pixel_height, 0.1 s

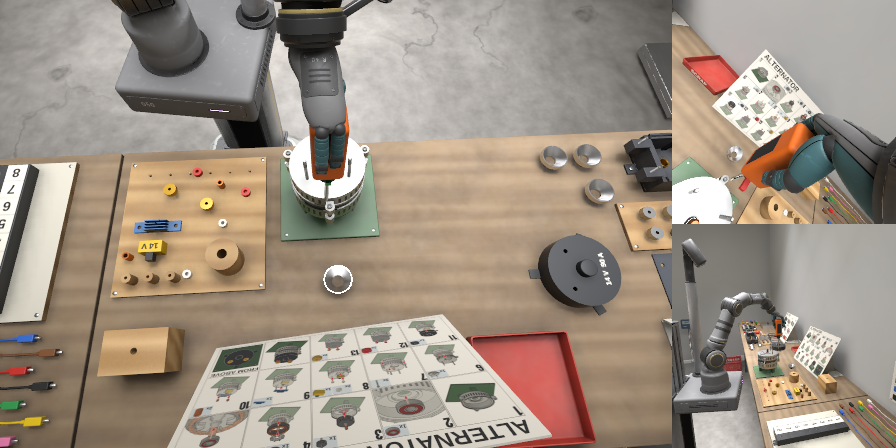R -5 363 236, -1 100 1, 7 1 -100, 36, tips 13 14 104, 17 62 105, 3 63 105. Base. Camera 674, 1 94 35, 100 -1 0

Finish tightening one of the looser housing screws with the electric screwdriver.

R328149297500500500485t502533489i499478493m500488496
